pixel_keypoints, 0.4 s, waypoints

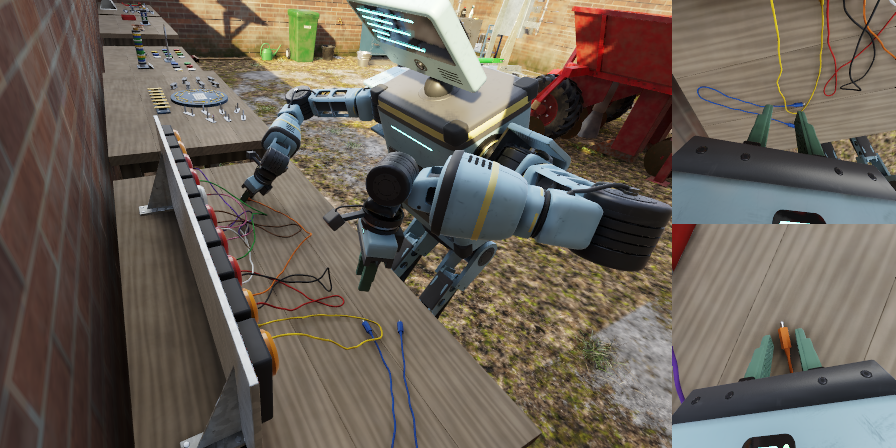R -313 -96 1267, -58 48 66, 46 -47 75, 32. L 52 99 672, -18 81 55, -5 -57 82, 32. Base. Camera 686, 9 -82 -57

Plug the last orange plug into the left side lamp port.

R426430502409462511413458492 L541500500525564500528592500 B500500500
